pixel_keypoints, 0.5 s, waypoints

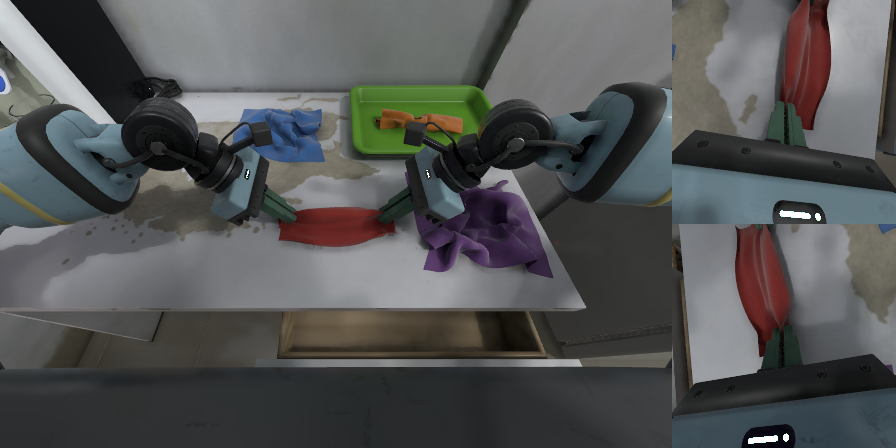R 91 -17 433, -59 45 67, -1 -83 55, 4. L -86 -17 432, 59 44 68, 0 84 -55, 3. Base. Head 0 57. Camera 496, 0 -54 -84

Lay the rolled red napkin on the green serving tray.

R610423489551491487548471494 L391424489450491486452473493 B500500500 E499499
